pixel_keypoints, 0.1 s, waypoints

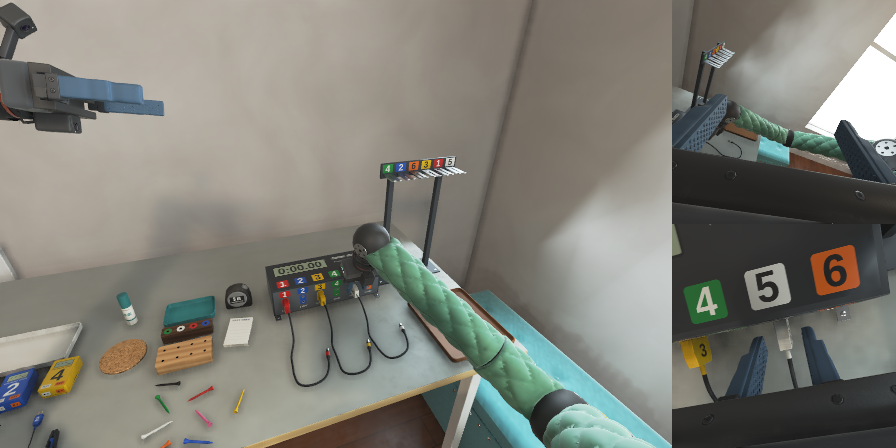R 58 178 896, -12 66 74, 95 -15 28, 36. L -251 -160 412, 95 -2 31, 30 21 -93, 110. Camera 643, 0 -88 -47

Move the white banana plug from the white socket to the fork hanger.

R525563519509601519527594518 L195301499293303499320326499
